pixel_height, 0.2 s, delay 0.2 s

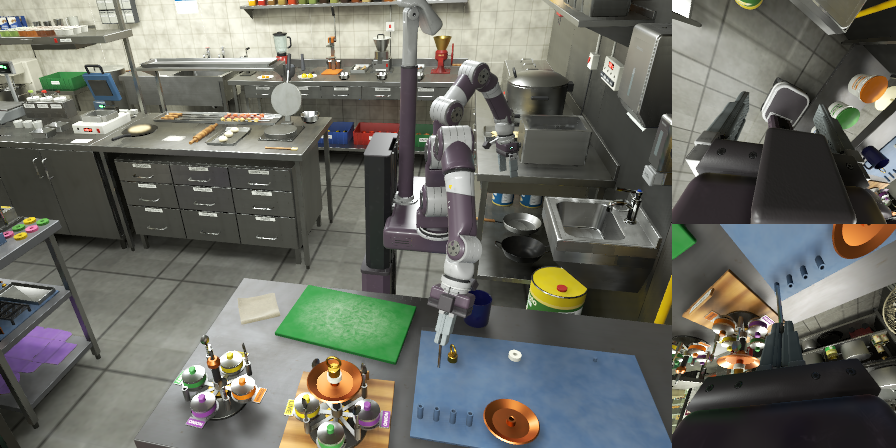R 215 816 854, -24 90 -35, 82 0 -57, 5. L 666 808 1793, 15 98 -14, 10 -16 -98, 94. Base. Camera 1041, -2 50 87, 100 5 0

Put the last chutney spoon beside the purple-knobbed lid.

R440337225500500500495 L506170234500500500500 B443500498
